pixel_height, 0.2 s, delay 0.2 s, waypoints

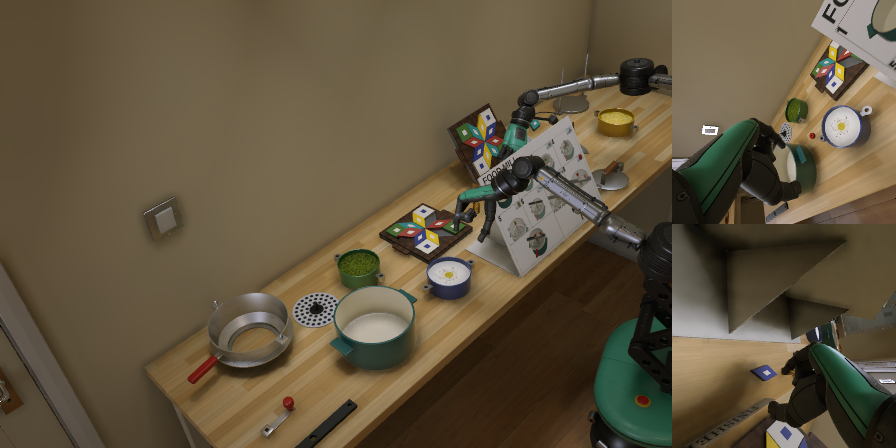R 397 1156 1732, -46 89 3, -6 0 -100, 28, tips 15 17 124, 15 77 125, 6 44 74, -10 40 66, -21 39 60. L 203 998 1241, -32 89 -33, 72 0 -69, 36, tips 15 -12 124, 15 -81 126, 6 -44 74, -10 -40 66, -21 -39 60. Base. Camera 1245, -7 60 80, 99 12 0

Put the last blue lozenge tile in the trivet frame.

R505168088 L468230246500500500501t500501500i500500500m500500500r500500500l501500499 B500482569
